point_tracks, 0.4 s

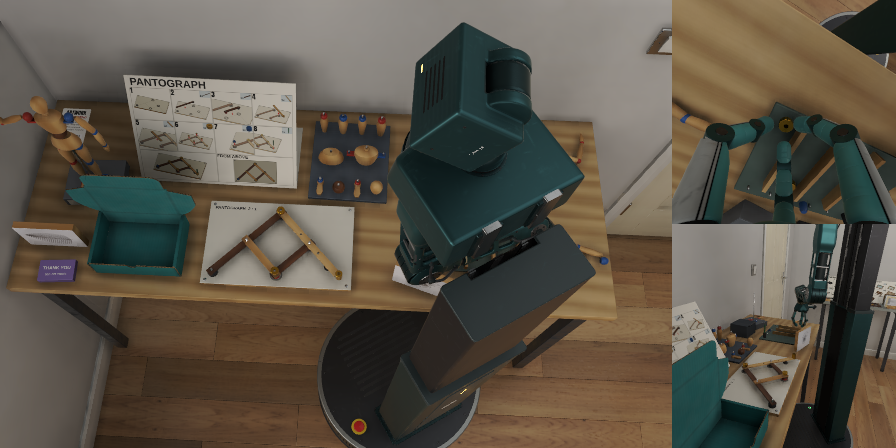R 490 94 1578, 1 40 92, -99 -10 5, 29, tips 0 -23 152, 19 11 153, -20 11 153. Base. Camera 2328, 0 -40 -92
0: (546.7, 242.6, 1.469)
1: (542.3, 261.8, 1.577)
2: (522.5, 259.7, 1.580)
3: (0.000, -0.023, 0.152)
4: (0.019, 0.011, 0.153)
5: (-0.020, 0.011, 0.153)
base: (0.000, 0.000, 0.000)

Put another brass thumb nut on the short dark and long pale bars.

0: (545.3, 245.4, 1.485)
1: (540.9, 264.2, 1.593)
2: (521.5, 262.1, 1.596)
5: (-0.020, 0.011, 0.152)
